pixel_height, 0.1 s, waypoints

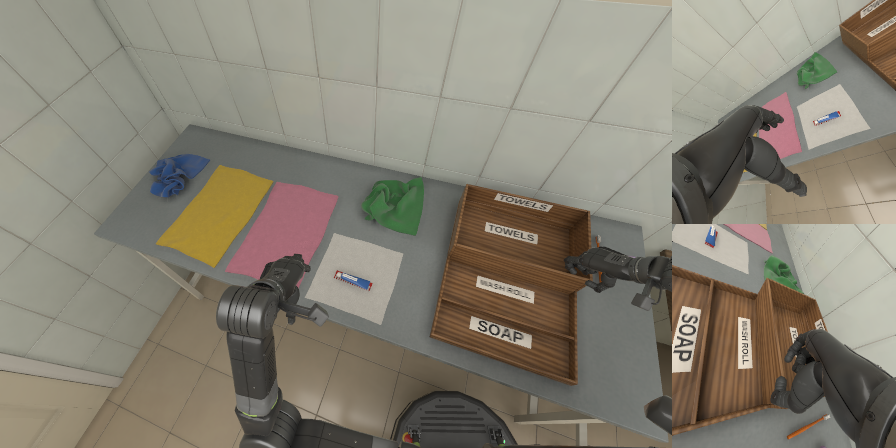R 580 838 332, 0 100 0, -60 0 80, 14, tips 18 26 106, 17 68 108, 6 43 74, -10 40 66, -21 39 59. L -131 657 246, 0 100 0, -19 0 -98, 96, tips 15 12 123, 21 -106 124, 4 -106 125, -13 -107 122, -28 -104 102. Base. Camera 1010, -6 84 54, 100 7 0

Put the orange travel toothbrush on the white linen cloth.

R611264161500465499501t500500500i500500500m500500500r500500499l500500499 L297291353500500500500 B500500500
